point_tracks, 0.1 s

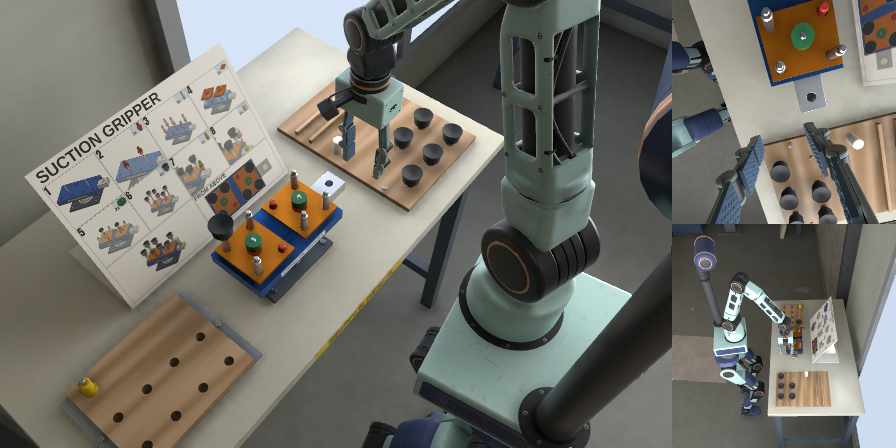R 51 -119 1089, -1 58 82, -78 -51 35, 56. Base. Camera 1794, 0 -57 -82
0: (366.7, 108.3, 0.991)
1: (380.2, 167.3, 1.076)
2: (346.5, 147.2, 1.102)
base: (0.000, 0.000, 0.000)

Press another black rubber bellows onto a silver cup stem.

0: (389.3, 108.5, 1.026)
1: (401.1, 165.3, 1.111)
2: (367.9, 145.9, 1.138)
